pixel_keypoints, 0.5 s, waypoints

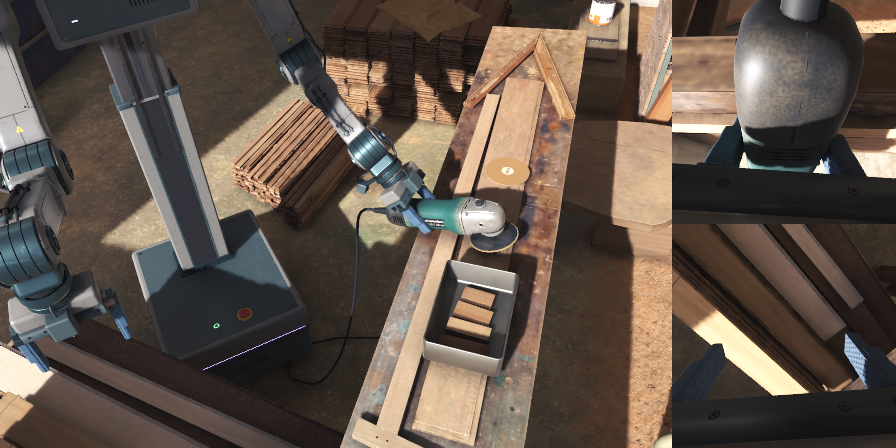R -368 178 891, 8 70 71, 90 -35 25, 110. L 210 -15 1345, 68 69 25, 46 -67 58, 59. Camera 1746, -8 -70 -71

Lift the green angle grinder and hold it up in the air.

R229604501227713501311654491 L537388449580437449565466451
